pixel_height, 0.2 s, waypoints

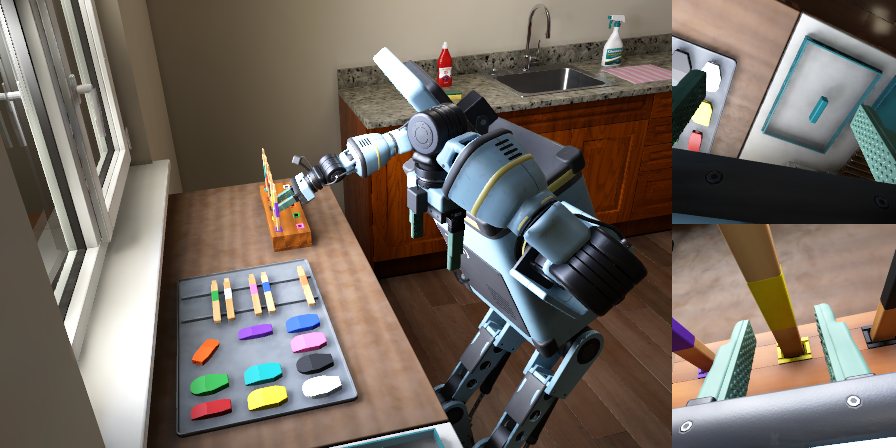R -230 806 1665, -86 47 -19, -21 0 98, 46. L 139 518 881, 0 100 0, 38 0 -92, 110. Base. Camera 903, -3 47 88, 100 6 0

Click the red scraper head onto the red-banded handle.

R281201106500500500500 L434245385 B500500500
